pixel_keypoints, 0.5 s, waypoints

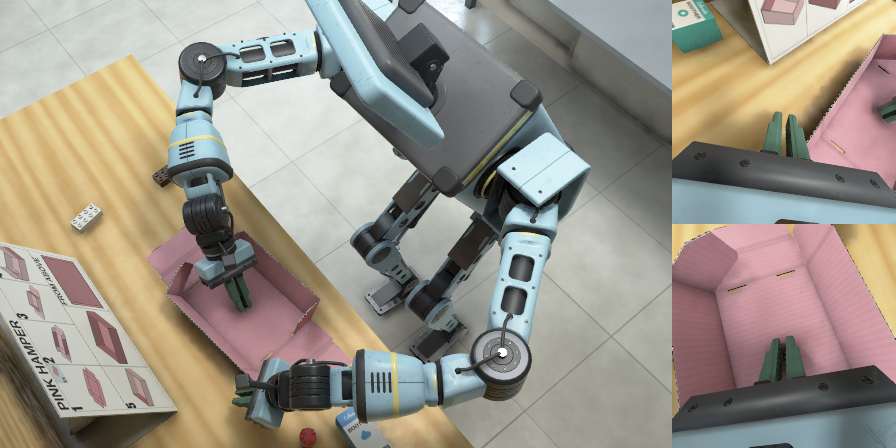R -190 163 1464, 29 87 40, -78 46 -42, 7. L -175 321 1324, -64 25 72, 26 -82 51, 7. Base. Camera 2146, 0 -53 -85

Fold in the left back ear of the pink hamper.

R386546504414613505400626504 L471723521434720520429745518 B499501500
